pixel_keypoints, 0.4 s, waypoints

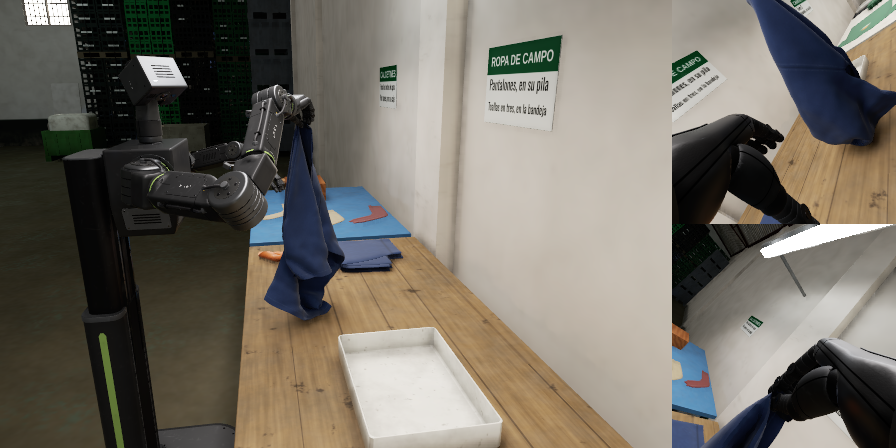R -96 -282 1305, 26 50 83, 24 -86 44, 0, tips 11 33 105, 19 42 105, 4 43 106, -11 38 103, -23 40 92. L -238 -109 1653, 29 96 6, -75 19 63, 81, tips 13 10 103, 18 -89 104, 3 -90 105, -11 -90 102, -24 -88 86. Base. Camera 1470, -1 -96 -28

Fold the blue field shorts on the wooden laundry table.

R449298500463351500465342500t505534481i496480489m500490494r500500500l500500500 L421403499422457500441447500 B500500500
